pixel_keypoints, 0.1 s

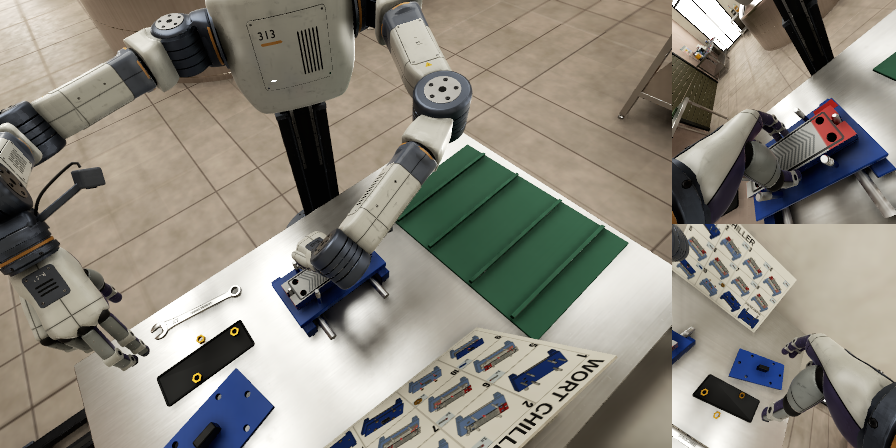R -296 140 495, 11 57 81, 59 62 -51, 90, tips 15 -6 124, 23 97 126, 6 100 125, -10 40 67, -22 39 60. L -20 91 756, 11 57 81, 58 63 -52, 55, tips 16 -12 125, 23 -82 125, 6 -81 125, -10 -43 56, -22 -42 51. Base. Camera 745, -10 -57 -82

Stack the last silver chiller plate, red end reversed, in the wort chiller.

R226593500280613489299685512t500513500i501489500m500488500r500500499l500500499 L481516500501583498479544502t500503500i500497500m500497500r500501500l501501501 B500500500
